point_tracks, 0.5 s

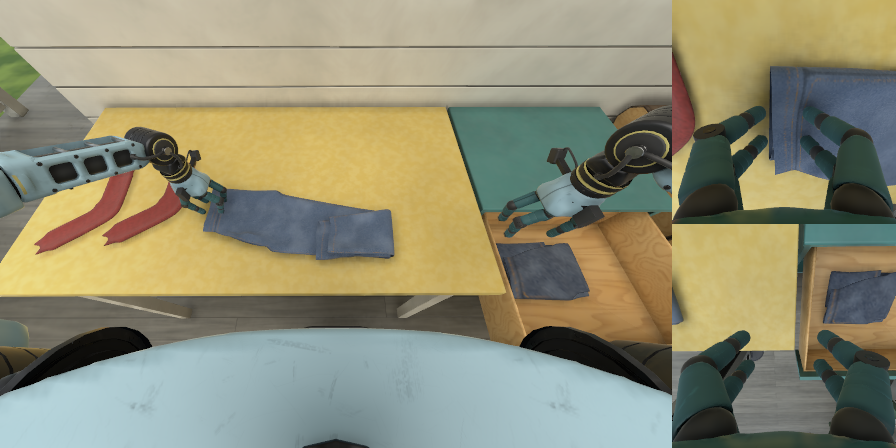R 391 0 489, 0 47 88, 100 0 0, 69, tips 19 -43 131, 19 43 131, -19 42 131, -19 -42 131. L -349 -55 681, 10 46 88, 100 -5 -9, 38, tips 19 27 131, 19 -27 131, -19 -27 131, -19 27 131. Base. Head 0 62. Camera 1403, 0 -47 -88
0: (580.9, 187.9, 0.383)
1: (505.8, 223.3, 0.489)
2: (549.9, 223.1, 0.489)
3: (0.019, -0.043, 0.131)
4: (0.019, 0.043, 0.131)
5: (-0.019, 0.042, 0.131)
6: (-0.019, -0.042, 0.131)
10: (183.7, 176.8, 0.575)
11: (221.1, 203.0, 0.678)
12: (201.7, 204.1, 0.683)
13: (0.019, 0.027, 0.131)
14: (0.019, -0.027, 0.131)
15: (-0.019, -0.027, 0.131)
16: (-0.019, 0.027, 0.131)
base: (0.000, 0.000, 0.000)
head: (-0.001, 1.082)

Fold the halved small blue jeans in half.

0: (580.8, 187.9, 0.383)
1: (505.6, 223.3, 0.489)
2: (549.9, 223.1, 0.489)
6: (-0.019, -0.043, 0.131)
10: (186.3, 180.1, 0.585)
11: (222.9, 205.3, 0.689)
12: (203.6, 206.4, 0.694)
15: (-0.019, -0.028, 0.131)
